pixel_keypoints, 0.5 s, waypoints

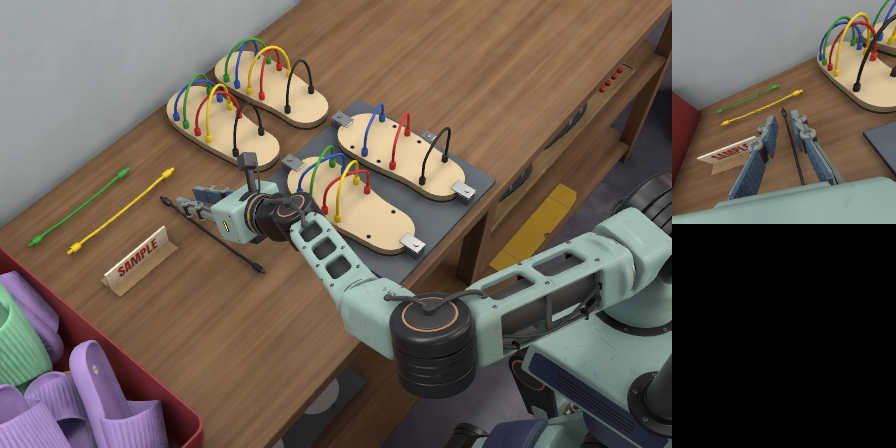R -237 -40 1431, -67 -13 73, 68 -50 54, 25. Base. Camera 1191, 0 -60 -80

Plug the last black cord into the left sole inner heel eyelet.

R390489518339482517358458514 B500500500
